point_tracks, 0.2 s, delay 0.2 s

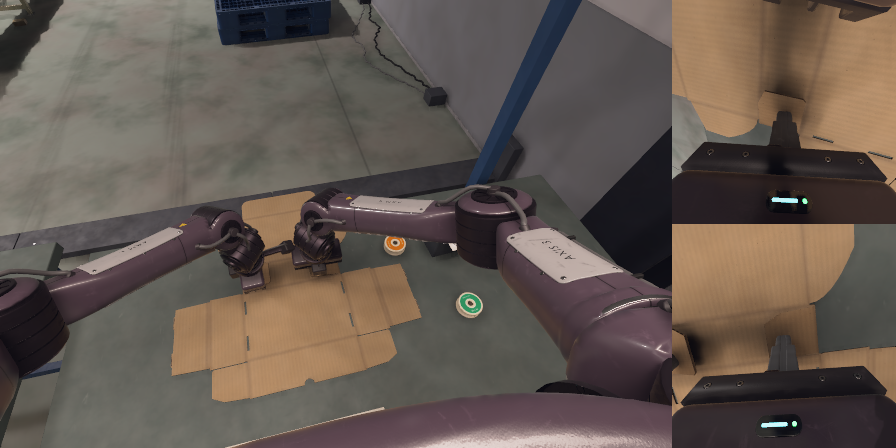R -46 105 848, -1 37 93, 98 -16 8, 0. L -201 130 817, -11 39 91, 27 90 -35, 0. Base. Head -13 53. Camera 765, 0 -60 -80
0: (315.3, 250.2, 0.736)
1: (313.5, 264.4, 0.847)
2: (321.1, 263.1, 0.848)
10: (247.8, 261.6, 0.707)
11: (255.0, 279.0, 0.813)
12: (253.6, 271.4, 0.820)
base: (0.000, 0.000, 0.000)
head: (-0.226, 0.926)

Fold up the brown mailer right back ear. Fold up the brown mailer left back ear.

0: (315.9, 251.8, 0.741)
1: (313.9, 265.8, 0.852)
2: (321.7, 264.4, 0.854)
10: (248.8, 264.8, 0.718)
11: (255.9, 281.6, 0.825)
12: (254.5, 274.0, 0.832)
